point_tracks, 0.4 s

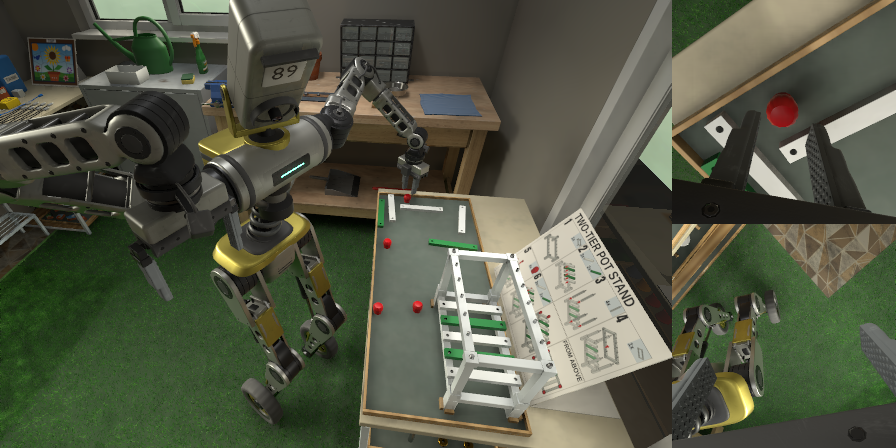R -192 58 501, 1 76 66, -62 52 -59, 110. L 279 -136 1333, 0 76 65, 61 51 -60, 36. Base. Camera 844, -1 -76 -66
0: (175.3, 195.8, 0.422)
1: (237.0, 238.7, 0.539)
2: (159.5, 292.0, 0.463)
10: (412.8, 159.8, 1.255)
11: (413.8, 190.8, 1.316)
12: (402.9, 184.1, 1.350)
base: (0.000, 0.000, 0.000)

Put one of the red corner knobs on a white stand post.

0: (175.3, 195.9, 0.422)
1: (236.9, 238.8, 0.539)
2: (159.4, 292.1, 0.463)
10: (412.1, 164.4, 1.266)
11: (413.1, 194.8, 1.328)
12: (402.4, 188.1, 1.362)
